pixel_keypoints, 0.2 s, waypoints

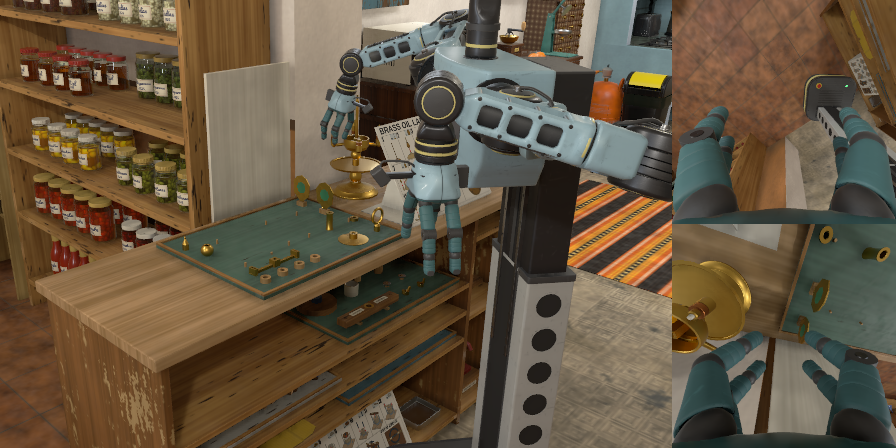R -4 -259 2059, -23 86 46, -45 33 -83, 43, tips 19 -29 131, 19 30 131, -19 29 131, -19 -29 131. L 137 33 1042, -1 93 37, -16 -37 92, 112, tips 19 66 131, 19 -66 131, -19 -66 131, -19 66 131. Base. Camera 751, 1 -93 -37

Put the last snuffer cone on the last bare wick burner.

R488324482484378483473385482t500500500i500500500m500500500r500500500 L597416500 B500500500
